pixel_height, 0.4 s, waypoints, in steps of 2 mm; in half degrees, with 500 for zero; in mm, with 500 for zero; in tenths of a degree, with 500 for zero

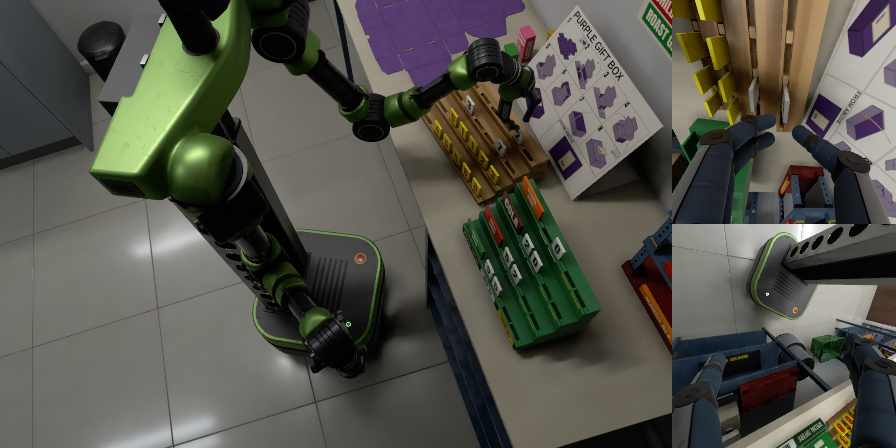R -162 1284 313, -8 87 49, -37 -48 80, 126, tips 0 -75 146, 12 74 147, -12 74 147. L 302 1175 846, 18 96 -23, 92 -8 38, 18, tips 0 18 146, 12 -17 147, -12 -17 147. Base. Camera 2210, -13 89 44, 99 15 0

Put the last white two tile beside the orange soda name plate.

R348342462m500500500 L517128496501499500501t500500500i500499500m500500500 B500500500
